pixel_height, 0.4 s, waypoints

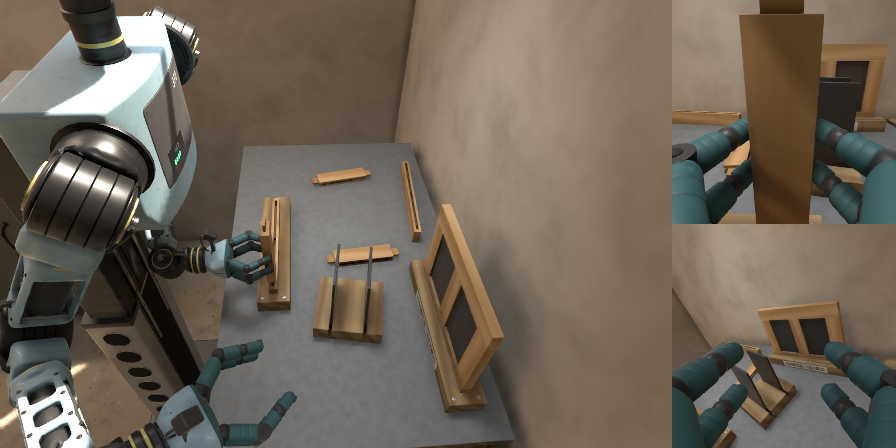R -76 523 231, 75 15 64, 59 30 -75, 59, tips 19 -38 131, 19 38 131, -19 38 131, -19 -38 131. L -138 722 604, 99 -1 10, 10 1 -99, 37, tips 19 26 130, 19 -28 130, -19 -27 130, -19 26 130. Base. Camera 880, 2 71 70, 100 -3 0

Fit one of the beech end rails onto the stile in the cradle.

R265377357500500500501t500500500i500500500m500500500r500500500 L267256154500501501485t500475491i500540481m500540481r500461481 B500500500
